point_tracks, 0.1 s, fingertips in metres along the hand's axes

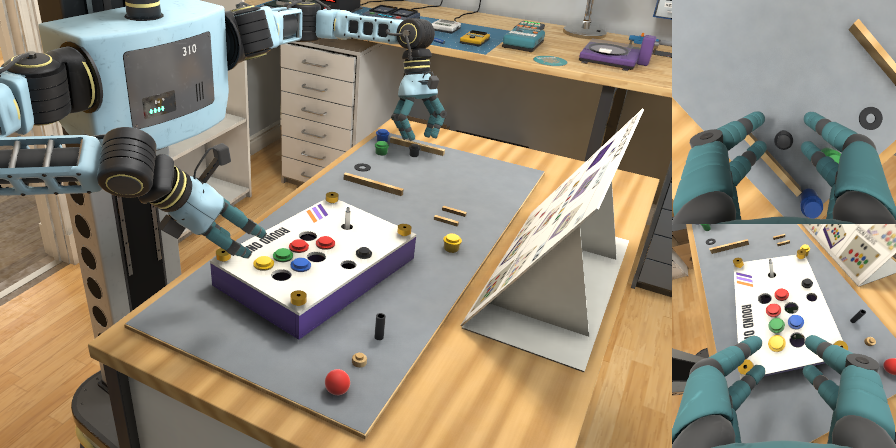R -144 13 994, 53 41 74, 61 42 -67, 44, tips 18 -30 131, 19 30 131, -19 30 131, -19 -30 131. L 193 -209 1531, 7 98 20, -95 13 -29, 40, tips 19 28 131, 19 -28 131, -19 -28 131, -19 28 131. Base. Camera 679, 3 -86 -52
0: (182.8, 196.8, 0.905)
1: (228.2, 222.6, 1.016)
2: (250.3, 241.1, 0.973)
3 thumb: (0.018, -0.030, 0.131)
4 index: (0.019, 0.030, 0.131)
5 middle: (-0.019, 0.030, 0.131)
6 ring: (-0.019, -0.030, 0.131)
10: (416.4, 79.0, 1.507)
11: (406.7, 133.3, 1.522)
12: (430.4, 131.0, 1.540)
13 thumb: (0.019, 0.028, 0.131)
14 index: (0.019, -0.028, 0.131)
15 middle: (-0.019, -0.028, 0.131)
16 ring: (-0.019, 0.028, 0.131)
base: (0.000, 0.000, 0.000)

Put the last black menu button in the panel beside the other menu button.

0: (182.9, 196.6, 0.905)
1: (228.3, 222.6, 1.016)
2: (250.3, 240.9, 0.973)
6 ring: (-0.019, -0.029, 0.131)
10: (415.5, 84.4, 1.513)
11: (406.2, 138.5, 1.529)
12: (429.9, 135.9, 1.546)
14 index: (0.019, -0.027, 0.131)
